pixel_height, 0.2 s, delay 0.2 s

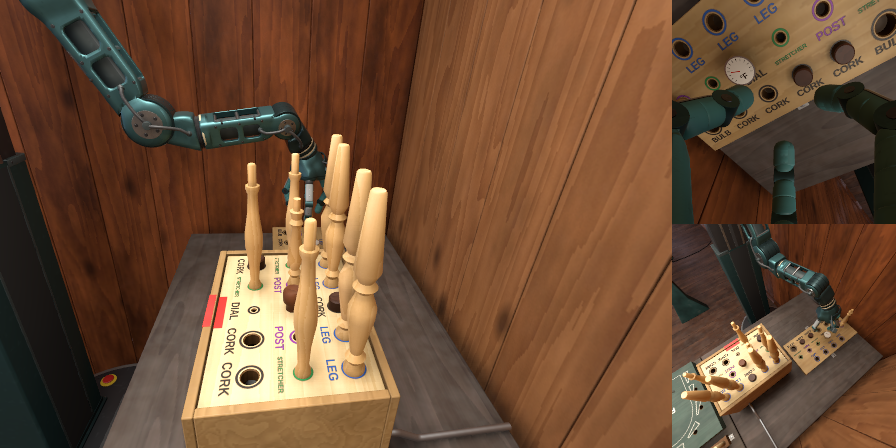R -47 371 827, 0 100 -1, -79 0 -61, 53, tips 0 -35 152, 30 17 152, -30 17 152. Base. Camera 557, 3 44 90, 100 -8 0

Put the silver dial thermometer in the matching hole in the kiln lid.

R313216145501487501501t500500500i500500500m500500500
